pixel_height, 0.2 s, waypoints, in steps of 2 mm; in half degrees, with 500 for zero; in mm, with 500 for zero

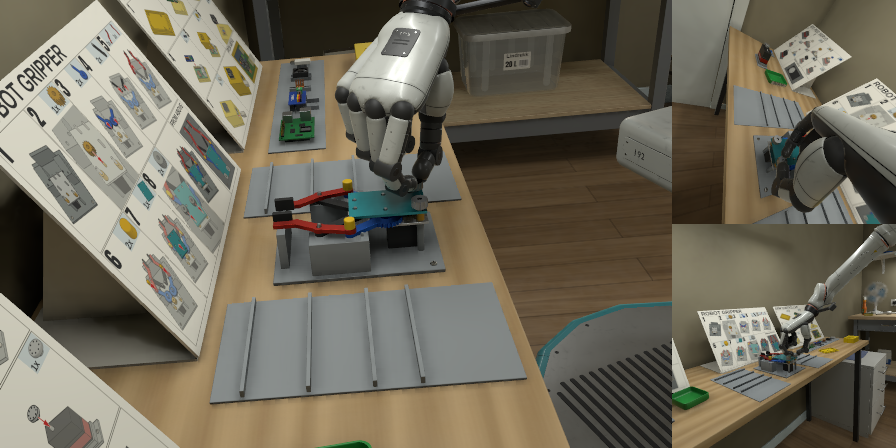R 55 392 755, -2 100 -4, -57 -4 -82, 1, tips 24 50 154, 26 82 157, 9 62 92, -14 58 82, -31 58 74. Camera 1255, -4 50 87, 100 9 0

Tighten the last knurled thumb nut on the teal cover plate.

R412187431500518500499t502517492i503483491m500502498r500502498l500500499
